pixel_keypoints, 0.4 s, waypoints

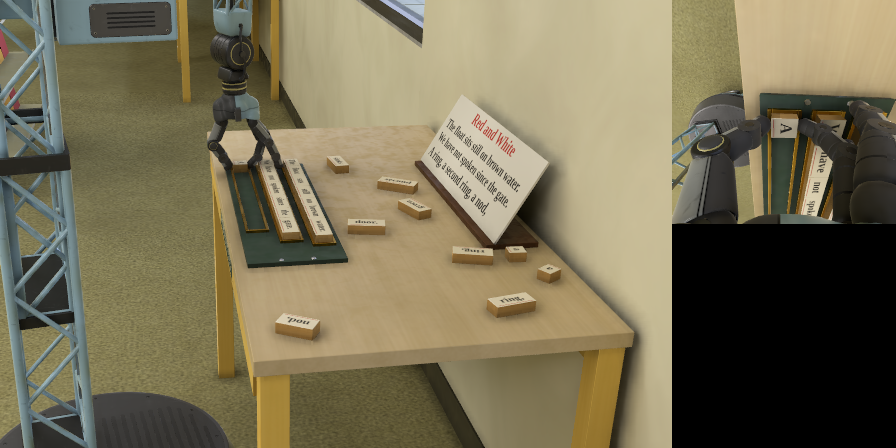R -242 -159 2274, 2 92 40, 98 -9 16, 35, tips 0 -30 176, 30 94 177, 0 29 178, -30 95 176. Base. Camera 754, 2 -93 -38

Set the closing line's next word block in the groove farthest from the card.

R401324496392396495417392496t500499500i500510494m500501500r500510494 B500500500
